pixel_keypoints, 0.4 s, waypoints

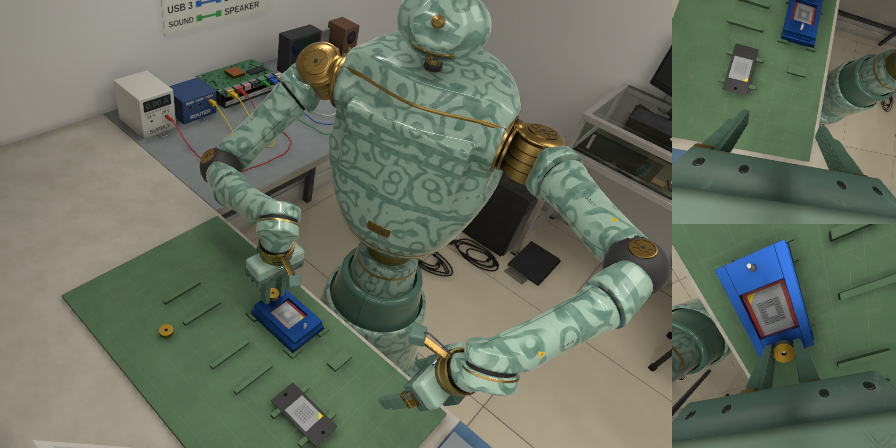R -134 146 1114, -13 72 68, -76 37 -54, 27. L 119 272 904, -47 36 81, 68 -44 59, 93. Base. Camera 935, 13 -73 -68

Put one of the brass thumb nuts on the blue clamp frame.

R439544501440604489431600512 L613721500 B500500500
